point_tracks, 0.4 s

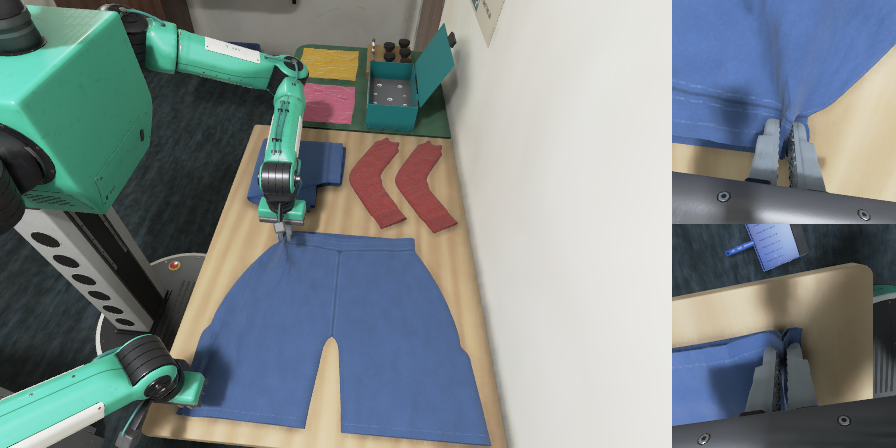R -293 348 725, -1 63 78, -100 -8 5, 7. L -135 30 990, -2 64 77, -99 -9 5, 9. Base. Camera 804, 3 -63 -77
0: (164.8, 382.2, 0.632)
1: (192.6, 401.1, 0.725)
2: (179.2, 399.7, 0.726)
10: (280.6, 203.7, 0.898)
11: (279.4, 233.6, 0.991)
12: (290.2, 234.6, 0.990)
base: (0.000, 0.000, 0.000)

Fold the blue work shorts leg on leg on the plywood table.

0: (166.8, 382.7, 0.634)
1: (193.9, 401.8, 0.726)
2: (181.1, 400.5, 0.727)
10: (282.0, 204.5, 0.900)
11: (281.5, 234.3, 0.993)
12: (290.4, 235.1, 0.992)
